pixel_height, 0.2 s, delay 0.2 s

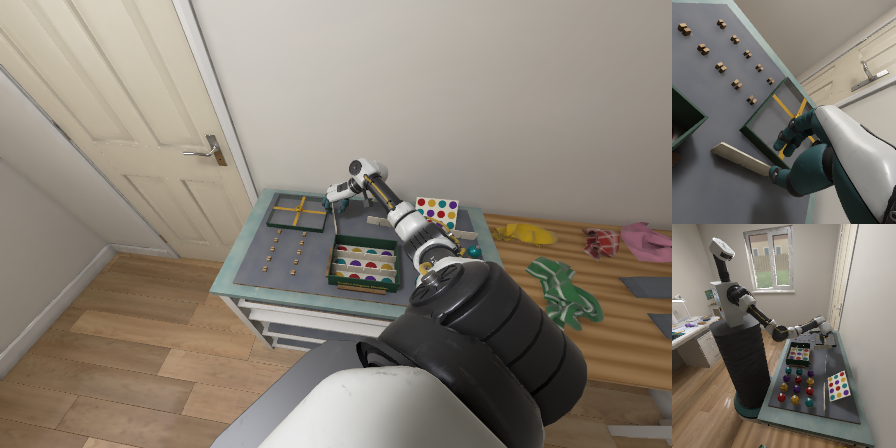R -4 624 610, -10 98 15, -99 -10 0, 19, tips 15 30 125, 24 63 125, 6 64 125, -10 40 66, -22 39 59. Base. Head -42 49. Camera 717, 0 75 66, 100 0 0

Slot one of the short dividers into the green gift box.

R333210075502481498499t500500500i499500500m500500500r500500500l500500499 B500500500
